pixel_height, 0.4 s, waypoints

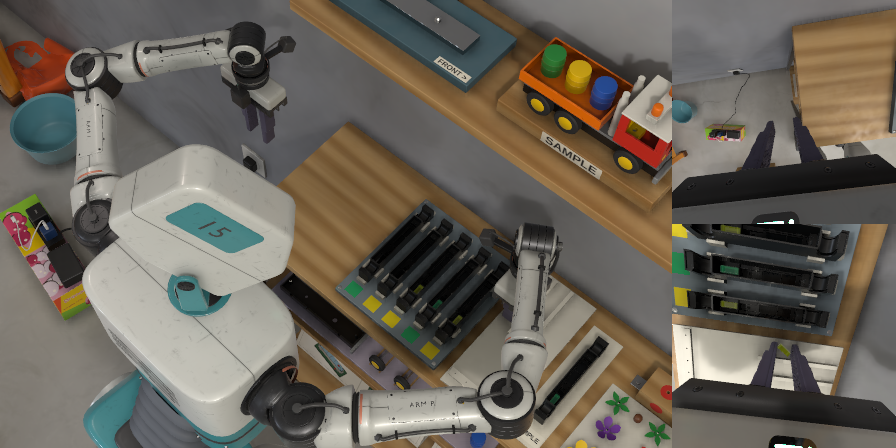R 303 1715 808, 0 100 0, 68 0 73, 25. L -185 1602 1151, 0 100 0, 74 0 -68, 35. Base. Camera 1734, -2 86 50, 100 2 0

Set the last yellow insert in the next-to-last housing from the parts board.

R514306024500499500515 L260129132500500500500 B500500500
